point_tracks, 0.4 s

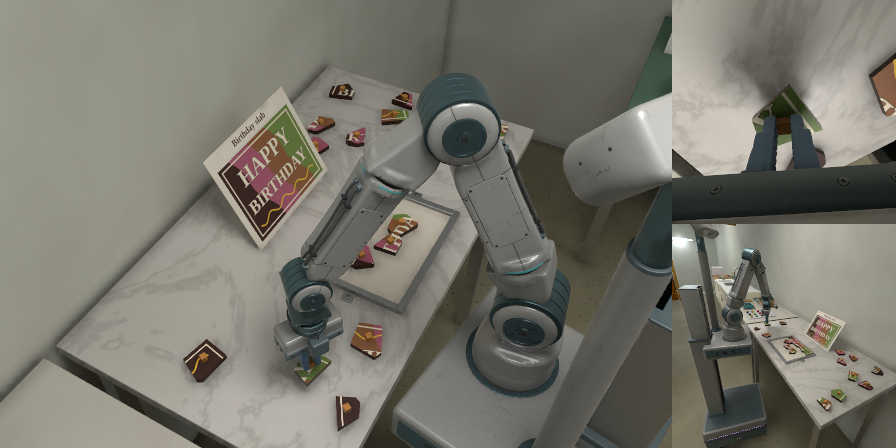R -46 246 1210, 0 68 73, 86 -37 35, 12. Base. Camera 1124, 0 -68 -73
0: (307.3, 320.9, 1.122)
1: (301.4, 363.1, 1.204)
2: (317.1, 355.2, 1.215)
base: (0.000, 0.000, 0.000)

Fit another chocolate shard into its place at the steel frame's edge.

0: (341.2, 268.6, 1.188)
1: (333.6, 312.0, 1.270)
2: (347.8, 305.3, 1.280)
